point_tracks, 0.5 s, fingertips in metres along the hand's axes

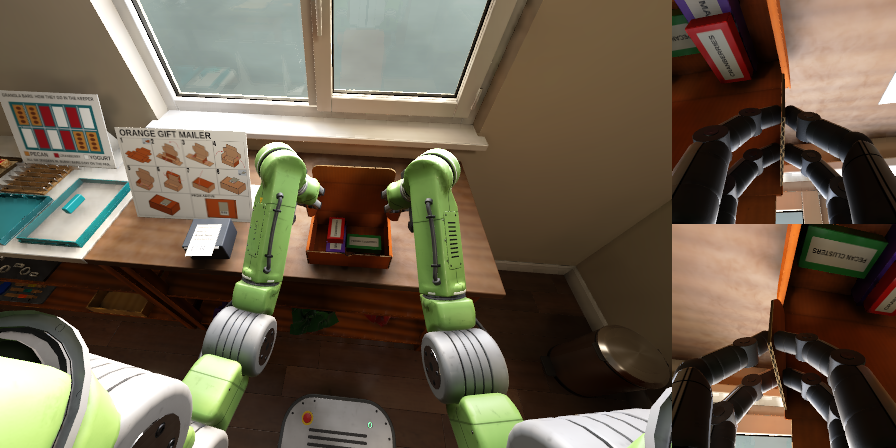R 163 -56 707, -2 12 99, -99 11 -4, 0, tips 18 -15 145, 18 -2 143, -18 4 145, -18 -9 145. L -75 -71 721, 10 12 99, -97 -22 13, 0, tips 18 5 146, 18 -7 146, -18 -7 146, -18 5 145. Base. Head 5 51. Camera 707, 0 -63 -78
0: (407.9, 192.1, 0.588)
1: (398.2, 202.1, 0.707)
2: (391.0, 202.9, 0.706)
3 thumb: (0.018, -0.015, 0.145)
4 index: (0.018, -0.002, 0.143)
5 middle: (-0.018, 0.004, 0.145)
6 ring: (-0.018, -0.009, 0.145)
10: (297.3, 186.4, 0.603)
11: (304.6, 196.8, 0.723)
12: (311.4, 198.3, 0.720)
13 thumb: (0.018, 0.005, 0.146)
14 index: (0.018, -0.007, 0.146)
15 middle: (-0.018, -0.007, 0.146)
16 ring: (-0.018, 0.005, 0.145)
base: (0.000, 0.000, 0.000)
head: (0.090, 0.890)

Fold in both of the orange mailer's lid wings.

0: (395.9, 208.3, 0.586)
1: (393.4, 210.0, 0.704)
2: (386.1, 208.7, 0.706)
3 thumb: (0.018, 0.005, 0.135)
4 index: (0.018, -0.027, 0.125)
5 middle: (-0.018, -0.029, 0.120)
6 ring: (-0.018, 0.024, 0.123)
10: (306.6, 203.8, 0.599)
11: (308.1, 205.2, 0.719)
12: (315.3, 204.7, 0.719)
13 thumb: (0.018, -0.021, 0.130)
14 index: (0.018, 0.027, 0.122)
15 middle: (-0.018, 0.027, 0.122)
16 ring: (-0.018, -0.026, 0.125)
head: (0.088, 0.889)
